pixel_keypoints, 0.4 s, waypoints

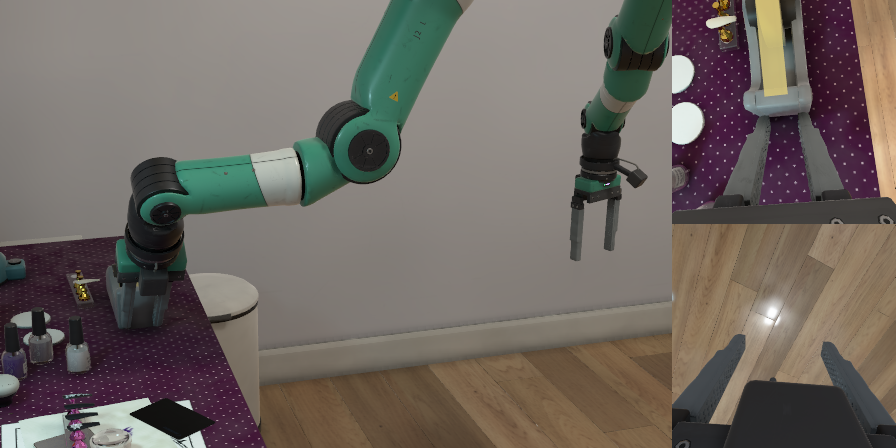R 470 45 2032, 0 95 32, 80 -19 56, 80. L -251 120 1440, -22 65 73, 95 -3 30, 29. Base. Camera 1344, 0 -95 -32

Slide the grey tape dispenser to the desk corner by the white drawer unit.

R759442500 L302494597310574592277577591 B500500500
